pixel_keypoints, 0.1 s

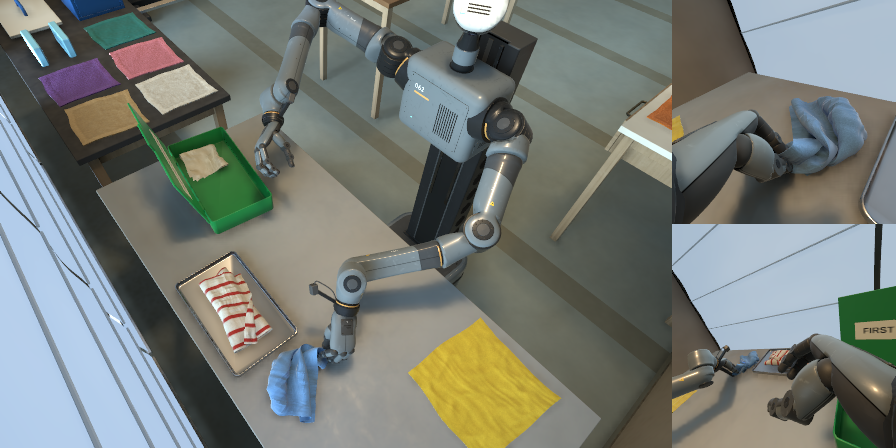R -155 -165 1225, 51 86 8, -72 48 -50, 40, tips 17 19 124, 26 75 124, 6 75 124, -15 75 121. L -29 335 1102, -39 62 68, -22 -78 58, 0, tips 15 -42 124, 24 -49 125, 6 -49 125, -13 -48 121. Base. Camera 1106, 3 -60 -80

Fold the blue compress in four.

R424360500455406502437421498t500500500i500500500m500500500r500500500 L507660496t509461478i498523488m500514492r500500500 B500500500
